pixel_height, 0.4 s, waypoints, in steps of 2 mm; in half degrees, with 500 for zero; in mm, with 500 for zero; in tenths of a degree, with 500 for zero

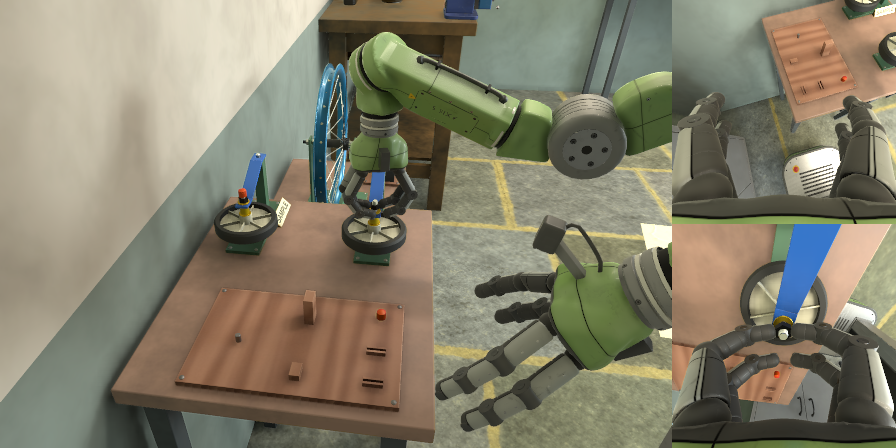R 66 478 734, 1 100 -8, 99 0 13, 13, tips 18 -15 131, 18 14 131, -18 15 130, -18 -13 130. L 137 376 339, -65 70 28, 44 5 90, 126, tips 18 74 147, 18 -74 147, -18 -74 147, -18 74 147. Base. Camera 1333, -1 56 83, 100 1 0

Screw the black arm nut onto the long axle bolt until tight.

R373213428500539500487t500504497i500491496m500492497r500508496 L480346478500500500500 B500500500
